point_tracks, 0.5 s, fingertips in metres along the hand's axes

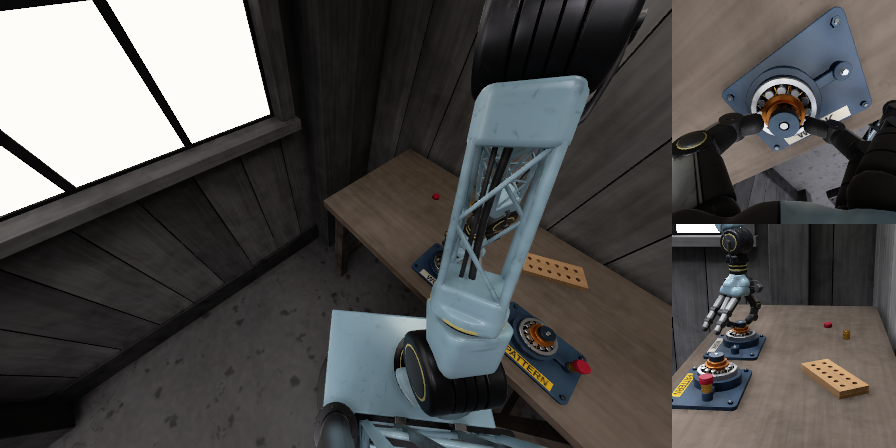R 427 132 833, 0 59 81, 6 81 -59, 49, tips 0 -37 159, 30 124 157, 0 35 160, -30 125 157. Base. Camera 1689, 0 -58 -81
0: (465.0, 241.7, 0.736)
1: (446.6, 250.4, 0.853)
2: (453.3, 267.1, 0.812)
3 thumb: (0.000, -0.037, 0.159)
4 index: (0.030, 0.124, 0.157)
5 middle: (0.000, 0.035, 0.160)
6 ring: (-0.030, 0.125, 0.157)
base: (0.000, 0.000, 0.000)

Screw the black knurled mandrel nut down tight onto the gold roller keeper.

0: (464.9, 241.7, 0.736)
1: (440.4, 254.9, 0.842)
2: (459.5, 262.2, 0.824)
5 middle: (0.000, 0.034, 0.160)
